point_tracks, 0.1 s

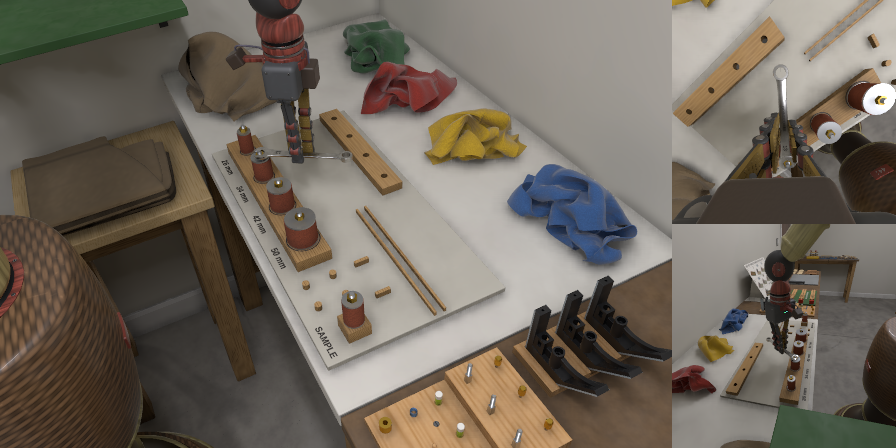R -63 -128 1018, 8 72 69, -19 69 -69, 13. Base. Camera 705, -7 -72 -69
0: (288.6, 86.1, 0.935)
1: (300.1, 142.0, 1.029)
2: (295.5, 153.7, 1.007)
base: (0.000, 0.000, 0.000)

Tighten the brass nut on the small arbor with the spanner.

0: (287.9, 88.7, 0.931)
1: (298.7, 146.9, 1.021)
2: (294.9, 153.9, 1.007)
